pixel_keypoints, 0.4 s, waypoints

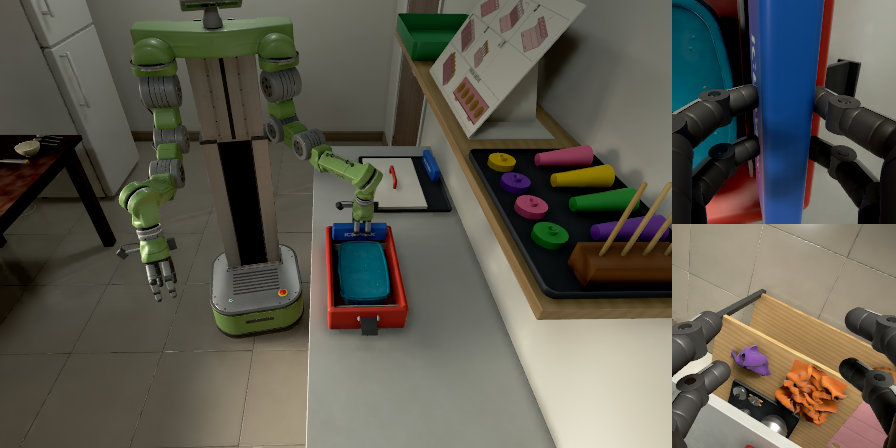R -466 174 1098, 12 94 33, -35 -27 90, 76, tips 18 -46 147, 18 46 146, -18 46 146, -18 -46 146. L 84 11 1401, -4 59 81, -3 -81 59, 27, tips 18 21 146, 18 -22 147, -18 -22 146, -18 21 146. Base. Camera 1796, 1 -77 -64

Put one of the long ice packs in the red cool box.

R319533500330605497331582503t500500499i500501500m500501500r500499500 L526474503522499499523511505t500488496i500520492m500519493r500482494 B500500500
